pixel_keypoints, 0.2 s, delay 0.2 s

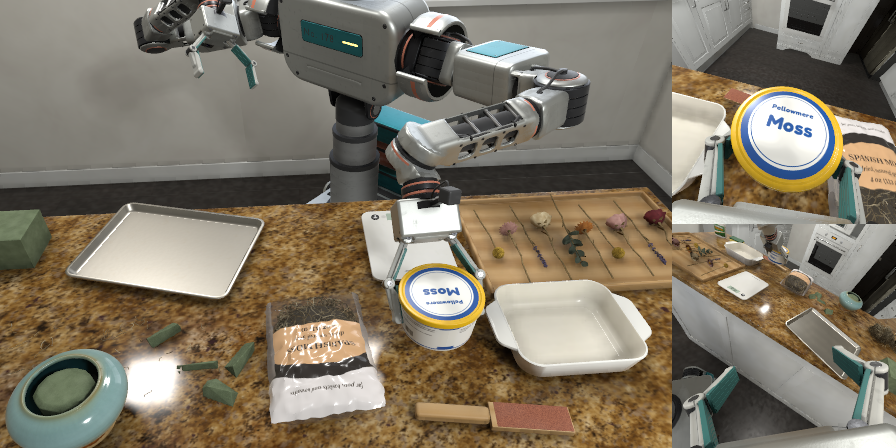R -256 -338 1229, 26 94 -21, -68 3 -73, 144. L 158 138 801, 10 98 -18, -99 9 -10, 115. Camera 711, -1 -79 -62

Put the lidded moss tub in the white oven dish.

R382221500 L594513498565633498643620497
